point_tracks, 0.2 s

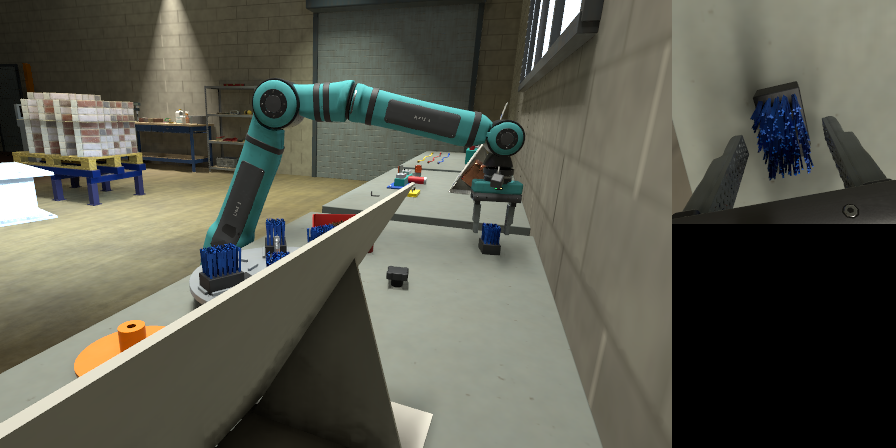R 389 12 1030, -3 97 26, -99 -6 14, 64. Camera 331, 2 -96 -26
0: (496.3, 180.2, 0.999)
1: (507.7, 228.8, 1.024)
2: (472.9, 226.6, 1.036)

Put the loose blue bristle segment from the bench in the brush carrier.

0: (494.9, 191.8, 1.006)
1: (506.3, 239.7, 1.031)
2: (471.7, 237.5, 1.043)
